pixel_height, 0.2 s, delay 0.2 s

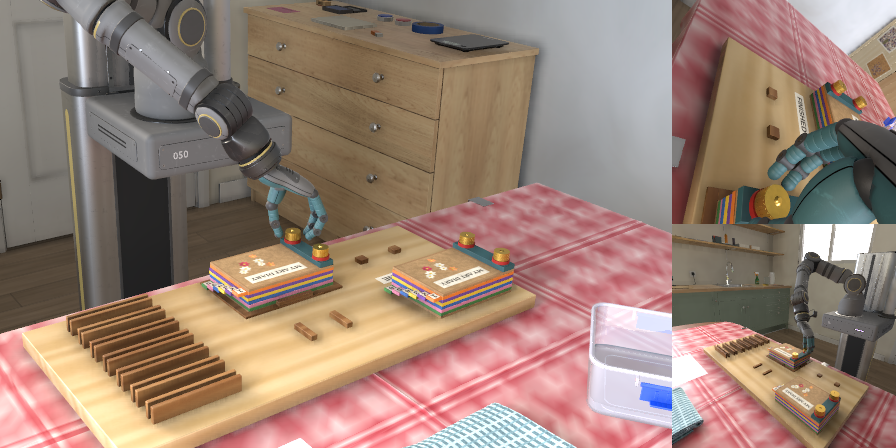R -42 517 1178, -1 100 0, 100 1 9, 31, tips 13 17 104, 21 60 105, 5 63 105. Base. Camera 600, 2 39 92, 100 -4 0

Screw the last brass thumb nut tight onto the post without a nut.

R292230083501402499501t500500500i500501500m500499500 B500500500
